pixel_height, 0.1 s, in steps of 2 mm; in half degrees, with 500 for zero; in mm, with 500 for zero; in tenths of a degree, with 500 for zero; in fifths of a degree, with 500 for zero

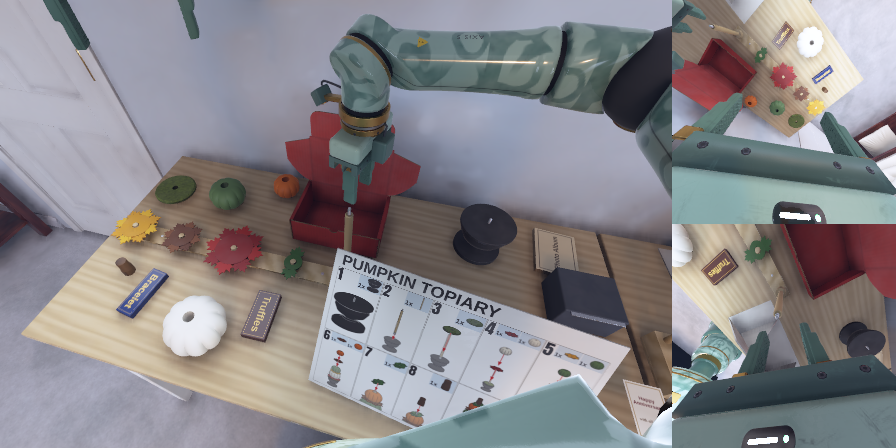R 38 376 393, 0 100 0, 52 0 86, 44. L -227 137 399, 0 100 0, -97 0 -26, 110. Base. Head -15 50. Camera 1474, 0 77 64, 100 0 0

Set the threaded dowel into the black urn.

R352193538501512500500 L135029668 B500500500
